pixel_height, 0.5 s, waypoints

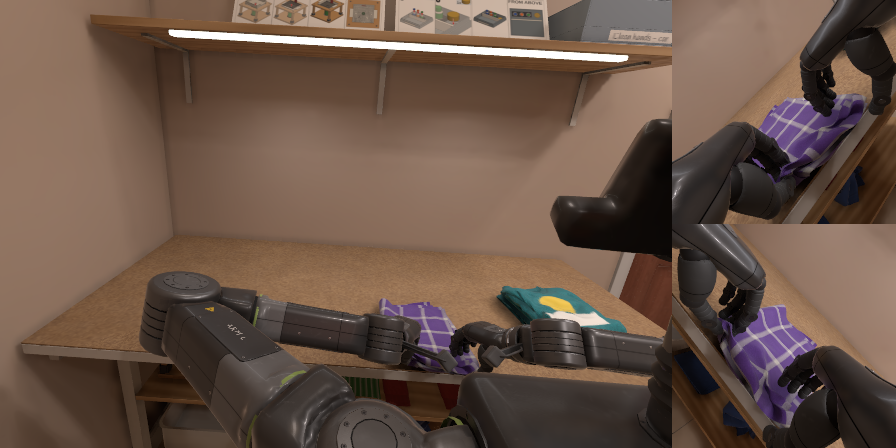R 304 487 576, -8 97 24, -34 -25 91, 46, tips 15 16 125, 21 78 126, 4 78 125, -12 78 122, -27 80 109. L 179 486 584, 15 95 29, -43 33 -84, 0, tips 16 -44 121, 21 -59 124, 4 -57 124, -13 -55 122, -28 -57 109. Base. Camera 510, 2 31 95, 100 -6 0

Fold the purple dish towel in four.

R463368010513503504499t500501500i500500500m500500500r500499500l500499500 L406357025t501489495i499509497m500502499r500499500l500499500 B500500500
